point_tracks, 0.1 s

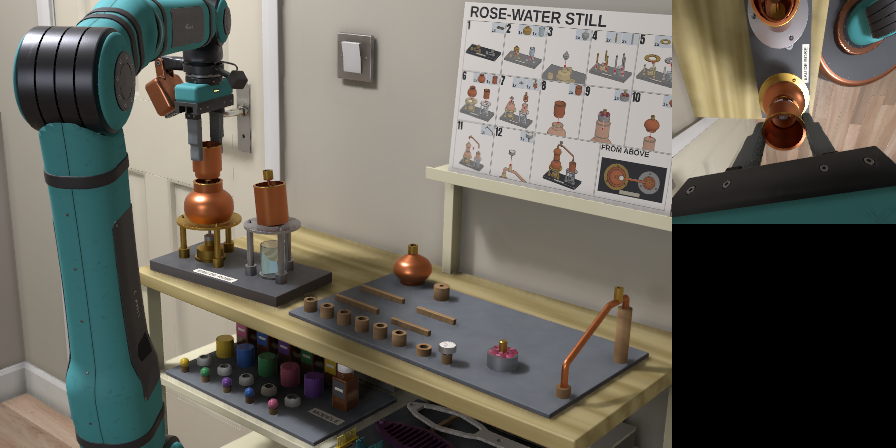R -226 -129 1697, 0 96 29, -46 26 -85, 50. Camera 598, 0 -96 -29
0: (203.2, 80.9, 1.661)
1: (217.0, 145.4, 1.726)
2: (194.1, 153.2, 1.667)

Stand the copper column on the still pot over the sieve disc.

0: (203.6, 86.5, 1.664)
1: (215.7, 151.4, 1.725)
2: (196.3, 158.1, 1.675)
